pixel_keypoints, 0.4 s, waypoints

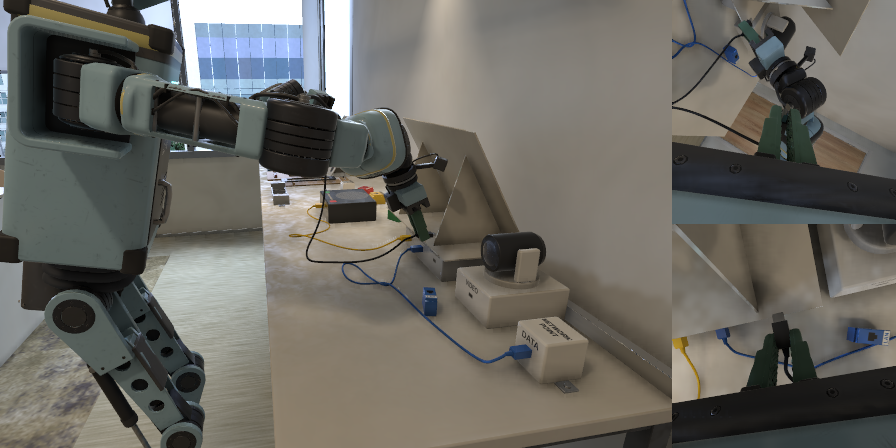R 185 19 903, 39 85 36, 18 31 -93, 15. L 12 -203 944, 64 56 -53, 35 -82 -45, 8. Base. Camera 417, -1 -95 -31

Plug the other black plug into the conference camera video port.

R565442504581512496585517512 L472333500505359502503371498 B500500500
